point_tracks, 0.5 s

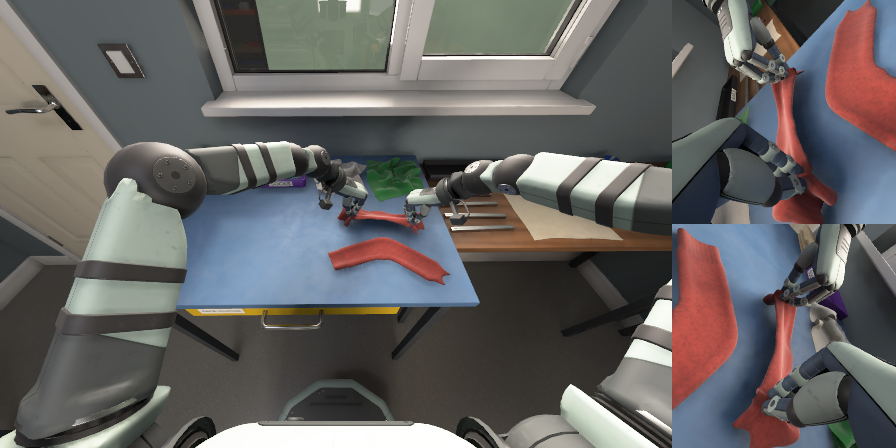R 210 -11 617, 0 66 75, -82 -43 38, 0, tips 11 31 105, 14 43 106, 4 43 106, -11 38 103. L 50 -33 636, 0 65 76, -96 21 -18, 0, tips 11 -30 105, 17 -41 105, 3 -40 106, -11 -38 102. Base. Head 0 49. Camera 1329, 0 -66 -75
0: (424.0, 184.6, 0.527)
1: (414.6, 220.6, 0.613)
2: (407.7, 217.5, 0.621)
3: (0.011, 0.031, 0.105)
4: (0.014, 0.043, 0.106)
5: (0.004, 0.043, 0.106)
6: (-0.011, 0.038, 0.103)
10: (355.3, 177.4, 0.545)
11: (349.2, 212.3, 0.634)
12: (355.8, 210.8, 0.637)
13: (0.011, -0.030, 0.105)
14: (0.017, -0.041, 0.105)
15: (0.003, -0.040, 0.106)
16: (-0.011, -0.038, 0.102)
base: (0.000, 0.000, 0.000)
head: (0.001, 0.849)

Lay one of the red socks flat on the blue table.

0: (432.7, 196.8, 0.480)
1: (421.2, 234.1, 0.566)
2: (413.6, 230.5, 0.573)
3: (0.016, 0.055, 0.096)
4: (0.016, 0.030, 0.101)
5: (0.004, 0.036, 0.102)
10: (357.1, 188.4, 0.498)
11: (350.2, 224.4, 0.587)
12: (357.4, 222.8, 0.590)
13: (0.015, -0.054, 0.096)
14: (0.016, -0.028, 0.099)
15: (0.004, -0.034, 0.102)
